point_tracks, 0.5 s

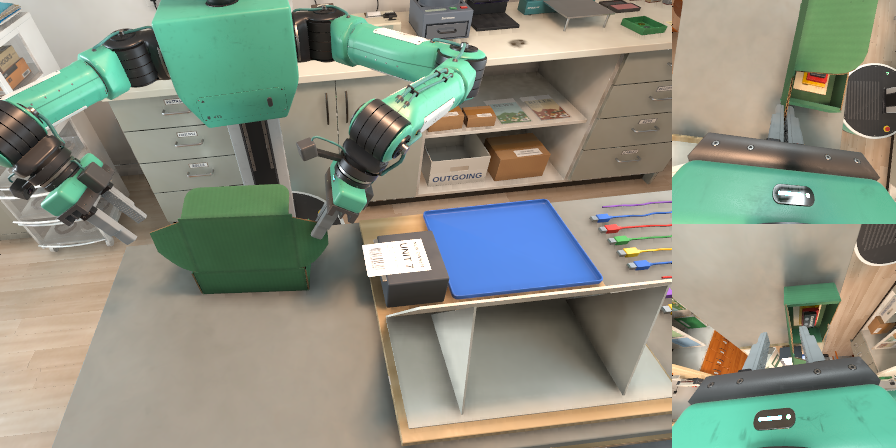R -345 3 670, 54 61 57, -7 -65 76, 45. L -30 9 696, -46 70 54, -6 -63 77, 3. Base. Camera 659, -5 -70 -71
0: (64.9, 176.4, 0.601)
1: (124.6, 237.7, 0.645)
2: (137.1, 212.7, 0.694)
10: (350.5, 175.8, 0.631)
11: (317.7, 224.2, 0.705)
12: (318.0, 232.5, 0.687)
base: (0.000, 0.000, 0.000)

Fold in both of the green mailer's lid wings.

0: (88.8, 182.7, 0.629)
1: (142.9, 241.6, 0.671)
2: (154.4, 220.8, 0.715)
10: (350.2, 178.2, 0.633)
11: (317.7, 225.4, 0.708)
12: (318.0, 234.3, 0.690)
